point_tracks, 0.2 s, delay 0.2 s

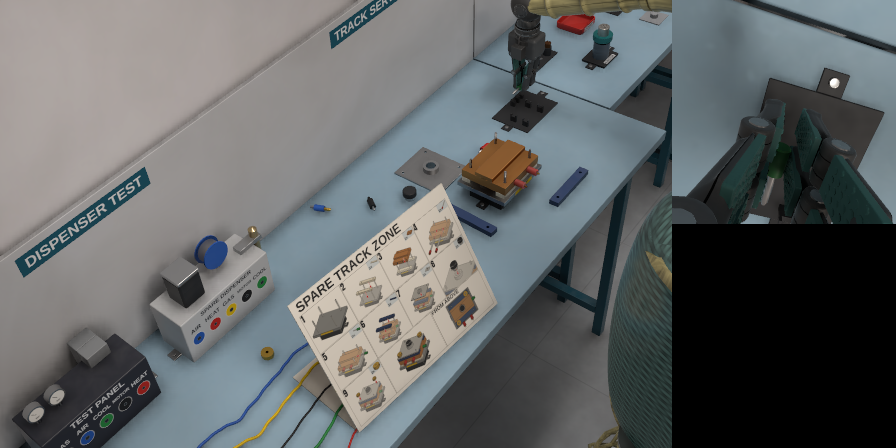R 499 -381 2261, 11 70 71, 75 41 -52, 12. Base. Camera 1440, -11 -70 -70
0: (525.5, 40.6, 2.176)
1: (518.1, 77.2, 2.269)
2: (528.7, 81.1, 2.252)
base: (0.000, 0.000, 0.000)

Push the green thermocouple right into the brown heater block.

0: (526.6, 48.3, 2.100)
1: (520.9, 86.6, 2.190)
2: (527.8, 89.1, 2.179)
